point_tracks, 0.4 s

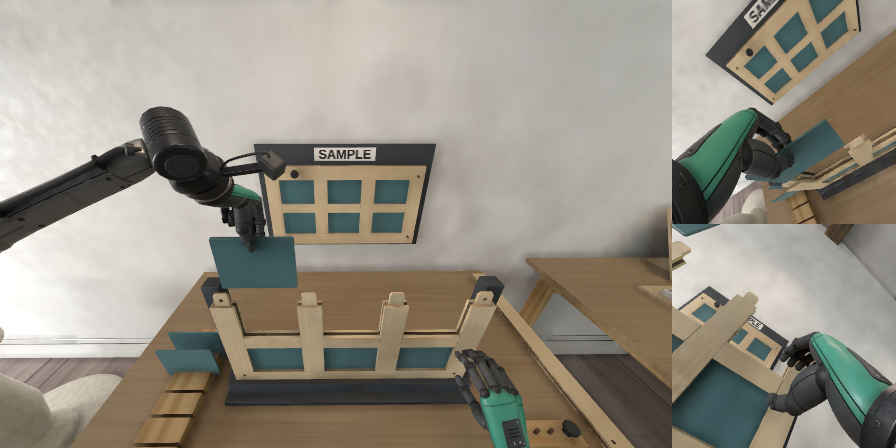R 277 321 495, -12 -23 97, -7 -97 -24, 51, tips 15 13 125, 21 80 125, 4 80 125, -13 80 122, -27 82 109. L -159 35 429, 0 88 47, -3 47 -88, 2, tips 15 -37 124, 24 -55 125, 6 -54 125, -10 -42 56, -22 -42 51. Base. Head 0 28. Camera 1491, 0 -88 -48
0: (507.6, 428.8, 0.379)
1: (459.5, 381.0, 0.504)
2: (461.5, 354.7, 0.486)
3: (0.015, 0.013, 0.125)
4: (0.021, 0.080, 0.125)
5: (0.004, 0.080, 0.125)
6: (-0.013, 0.080, 0.122)
7: (-0.027, 0.082, 0.109)
10: (239.4, 180.7, 0.372)
11: (249.8, 244.7, 0.419)
12: (254.0, 238.4, 0.439)
13: (0.015, -0.037, 0.124)
14: (0.024, -0.055, 0.125)
15: (0.006, -0.054, 0.125)
16: (-0.010, -0.042, 0.056)
17: (-0.022, -0.042, 0.051)
base: (0.000, 0.000, 0.000)
head: (0.001, 0.488)

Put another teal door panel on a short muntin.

0: (507.4, 428.9, 0.379)
1: (459.3, 381.1, 0.503)
2: (461.4, 354.7, 0.486)
3: (0.015, 0.013, 0.124)
10: (241.4, 187.3, 0.377)
11: (251.7, 249.6, 0.425)
12: (255.3, 243.7, 0.442)
13: (0.015, -0.046, 0.121)
14: (0.023, -0.051, 0.124)
15: (0.006, -0.049, 0.124)
16: (-0.010, -0.043, 0.056)
17: (-0.021, -0.042, 0.051)
